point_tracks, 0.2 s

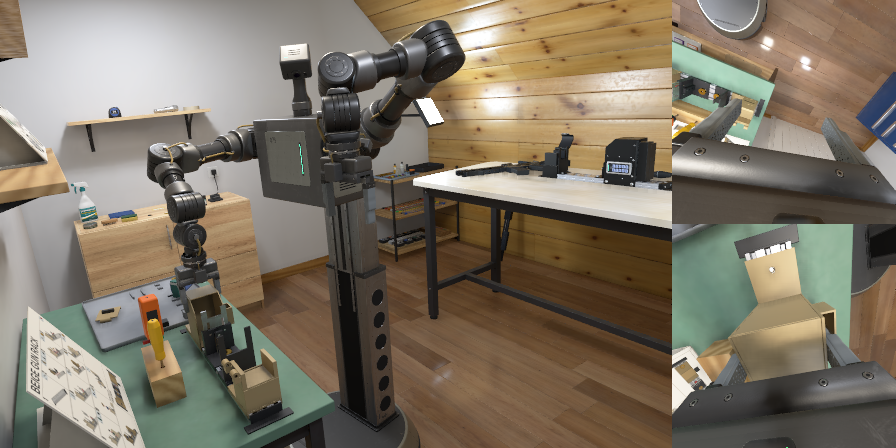R -386 229 1351, 10 96 27, 85 -22 49, 84. L 29 -21 982, 9 96 27, 67 14 -73, 110. Base. Camera 1527, -9 -96 -27
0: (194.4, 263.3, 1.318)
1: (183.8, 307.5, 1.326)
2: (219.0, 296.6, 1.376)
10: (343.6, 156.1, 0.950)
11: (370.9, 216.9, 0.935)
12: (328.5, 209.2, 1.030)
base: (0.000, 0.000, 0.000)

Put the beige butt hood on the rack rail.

0: (194.8, 263.3, 1.318)
1: (181.6, 308.2, 1.323)
2: (221.6, 295.9, 1.380)
10: (344.0, 155.9, 0.951)
11: (371.3, 216.7, 0.935)
12: (328.8, 208.9, 1.031)
